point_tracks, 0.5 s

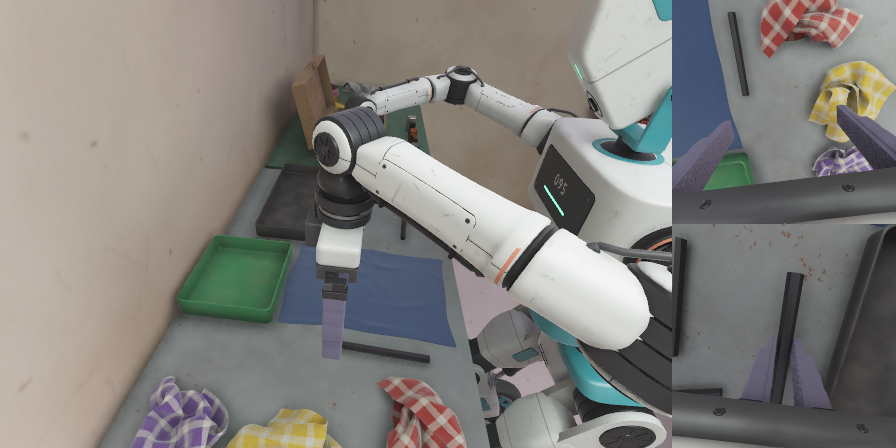R 49 -72 1078, -4 81 58, -100 -8 4, 18. L 3 123 545, -4 81 58, -12 58 -81, 128. Base. Camera 624, 4 -81 -58
0: (355.1, 159.4, 1.008)
1: (358.8, 198.2, 1.077)
2: (345.5, 197.2, 1.079)
10: (341.4, 243.3, 0.475)
11: (330.4, 351.9, 0.485)
12: (342.5, 273.1, 0.605)
base: (0.000, 0.000, 0.000)

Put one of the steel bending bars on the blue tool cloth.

0: (351.7, 169.2, 0.956)
1: (354.3, 209.2, 1.025)
2: (343.4, 208.3, 1.026)
10: (341.6, 243.4, 0.475)
11: (330.5, 351.9, 0.485)
12: (342.6, 273.1, 0.605)
